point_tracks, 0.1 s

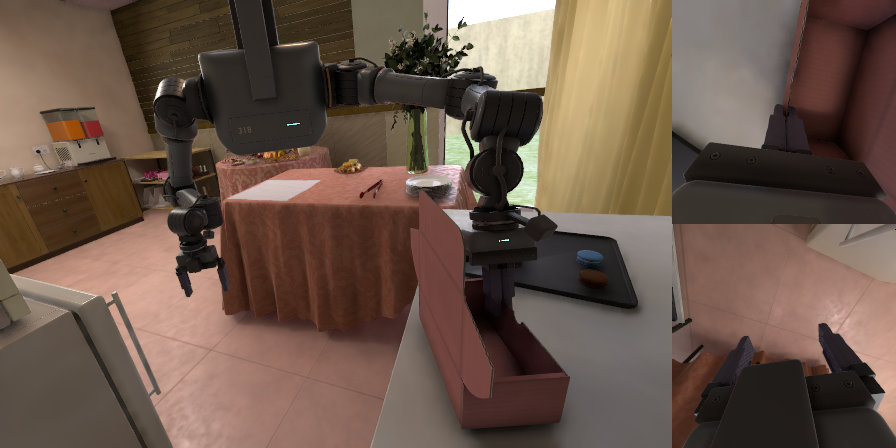R -372 186 881, 11 92 37, -99 15 -8, 94. L 257 128 479, 10 99 9, -99 10 5, 6. Base. Camera 1184, -11 -92 -37
0: (194.8, 250.2, 0.837)
1: (226.3, 284.0, 0.885)
2: (186.1, 290.4, 0.877)
10: (494.2, 228.9, 0.468)
11: (490.0, 305.1, 0.479)
12: (506.6, 303.7, 0.478)
base: (0.000, 0.000, 0.000)

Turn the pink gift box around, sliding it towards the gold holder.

0: (194.7, 250.3, 0.836)
1: (226.2, 284.1, 0.885)
2: (186.0, 290.5, 0.876)
10: (482.4, 226.1, 0.481)
11: (483.5, 300.1, 0.492)
12: (495.2, 297.9, 0.494)
